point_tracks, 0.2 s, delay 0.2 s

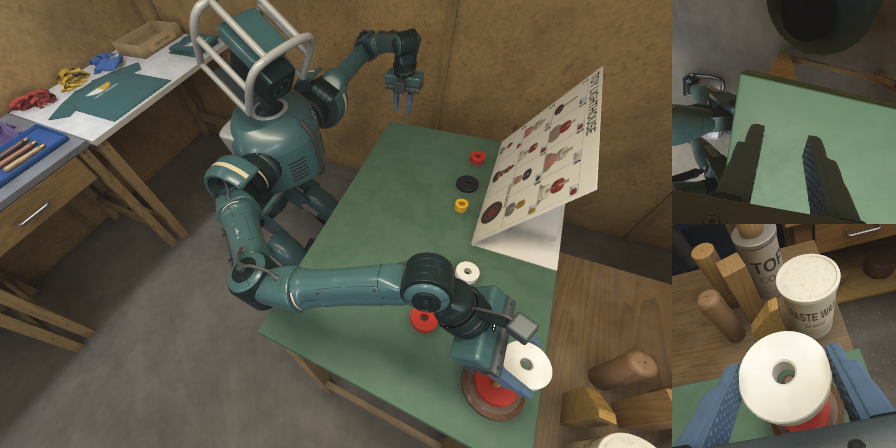R 277 204 452, 75 62 23, -46 74 -49, 64. L 224 -391 1045, 12 59 80, 88 31 -36, 32. Base. Camera 1506, -13 -60 -79
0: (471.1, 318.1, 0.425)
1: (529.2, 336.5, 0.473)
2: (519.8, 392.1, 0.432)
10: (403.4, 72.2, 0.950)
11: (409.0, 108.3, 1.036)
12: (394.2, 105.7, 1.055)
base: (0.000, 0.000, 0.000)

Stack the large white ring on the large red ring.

0: (468.7, 321.9, 0.437)
1: (525.3, 341.4, 0.483)
2: (516.5, 391.6, 0.446)
